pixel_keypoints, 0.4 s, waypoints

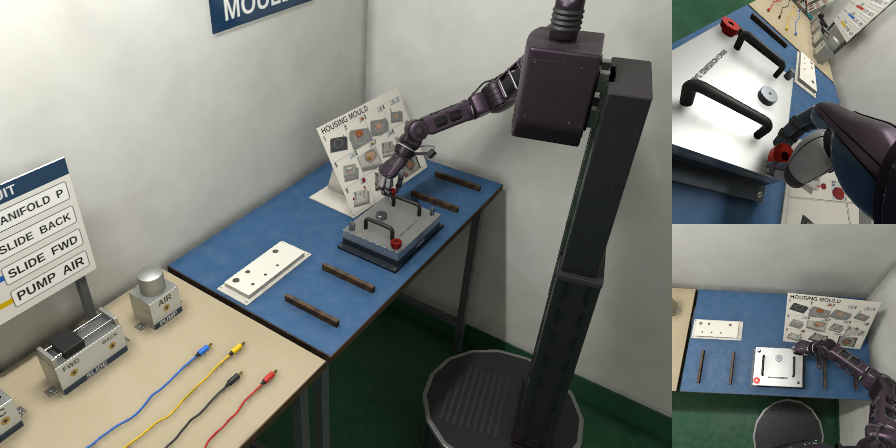R 173 -99 1872, -1 83 56, -78 34 -52, 20, tips 14 21 104, 20 52 104, 6 57 105, -8 36 47, -18 35 42. Base. Camera 1070, 0 -82 -57

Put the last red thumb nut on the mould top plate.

R557400502557451499552454504t502528489i499492497m498481491r499500500l500500500 B500500500
